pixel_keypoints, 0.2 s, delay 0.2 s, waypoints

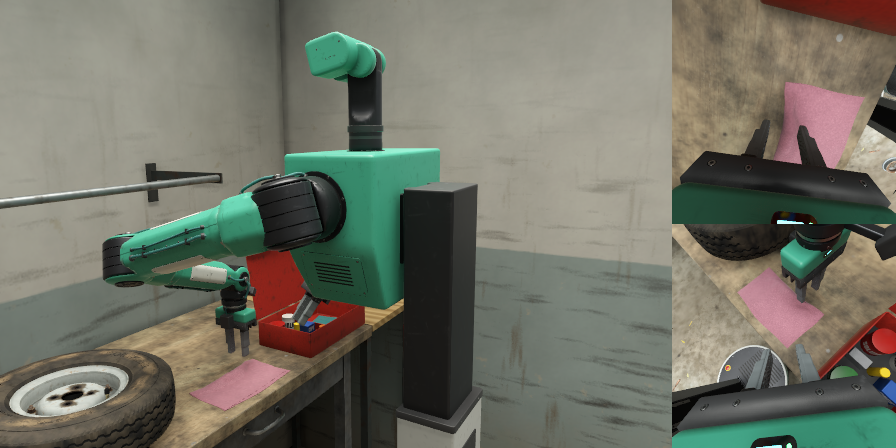R -100 260 1447, -53 85 -9, -40 -15 90, 35. L -273 352 1468, 5 98 18, 85 5 -53, 41. Base. Camera 656, -2 -98 -17

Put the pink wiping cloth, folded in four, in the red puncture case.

R486583500467645497459633502 L406625516417689515401683515 B500500500
